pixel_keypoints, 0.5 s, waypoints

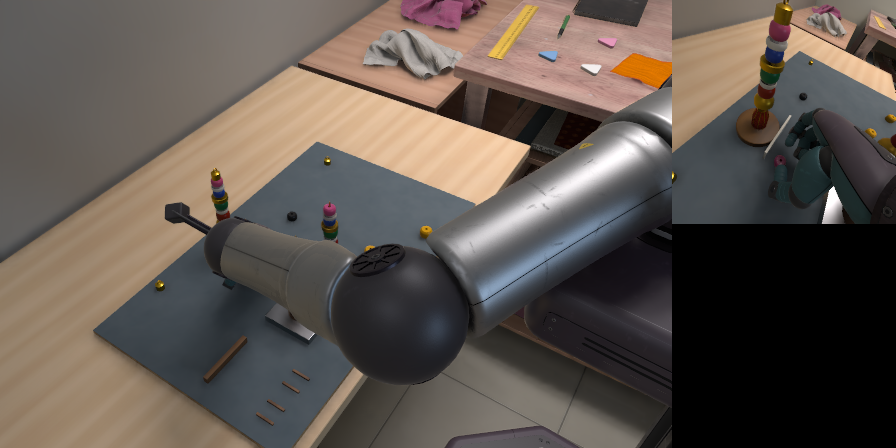R -154 75 967, -30 59 75, 41 -63 66, 16, tips 17 25 106, 17 68 108, 7 44 74, -10 40 66, -21 39 59. Base. Camera 1512, -1 -73 -68

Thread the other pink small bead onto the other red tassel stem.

R422516518403588518412569515t500499501i500500500m500500500r500500500l500500500 B500500500
